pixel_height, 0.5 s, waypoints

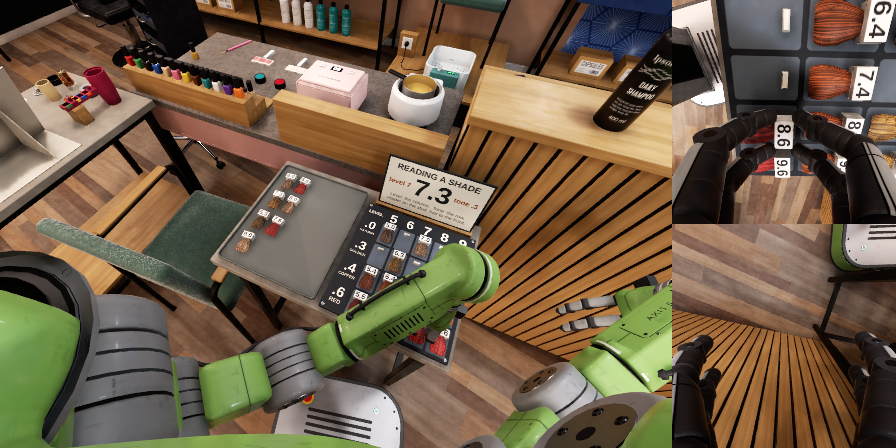R 552 617 158, 0 100 0, -98 0 18, 126, tips 18 -74 147, 18 74 147, -18 74 147, -18 -74 147. L 191 653 179, 1 100 0, 42 0 91, 13, tips 19 15 146, 18 -15 147, -18 -15 146, -18 15 146. Base. Head 10 56. Camera 692, 0 83 55, 100 0 0

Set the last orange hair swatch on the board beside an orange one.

R602324075500500500500 L420321029499499500487t500499499i500503499m500502499r500498499 B500500500
